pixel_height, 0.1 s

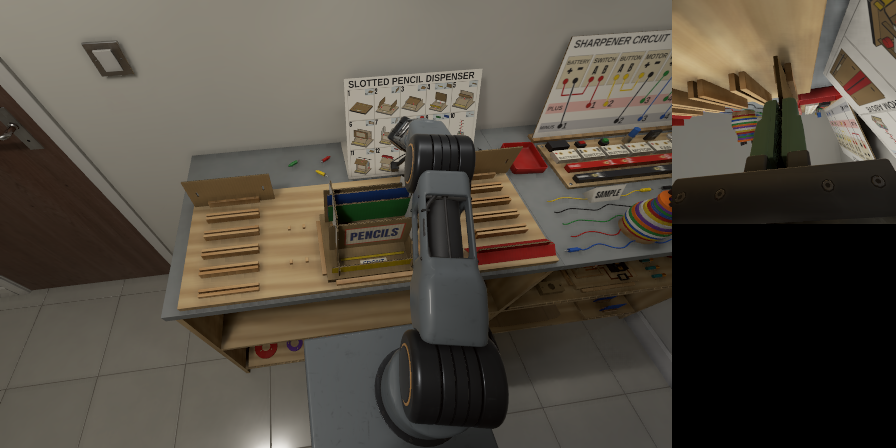R 314 664 679, 70 71 10, -13 0 99, 3. Base. Head -8 55. Camera 752, 0 82 57, 100 0 0

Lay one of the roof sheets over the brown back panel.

R443155129500500500497 B500500500 E500500
